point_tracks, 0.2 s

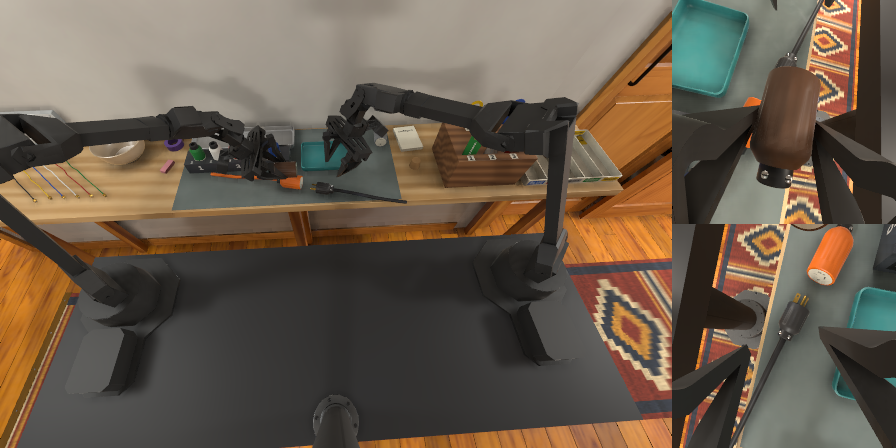R -4 -157 734, -34 62 71, -51 -75 42, 59. L -142 -143 727, 62 36 70, 5 87 -49, 41. Camera 1490, 0 -50 -86
0: (350.6, 126.0, 0.649)
1: (341.3, 174.7, 0.718)
2: (326.4, 155.2, 0.751)
10: (243.4, 144.4, 0.643)
11: (281.2, 178.6, 0.712)
12: (282.2, 161.1, 0.742)

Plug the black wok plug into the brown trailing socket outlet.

0: (355.2, 130.7, 0.653)
1: (338.1, 177.0, 0.719)
2: (328.6, 155.5, 0.755)
10: (243.5, 144.3, 0.643)
11: (281.3, 177.1, 0.714)
12: (282.2, 162.4, 0.739)
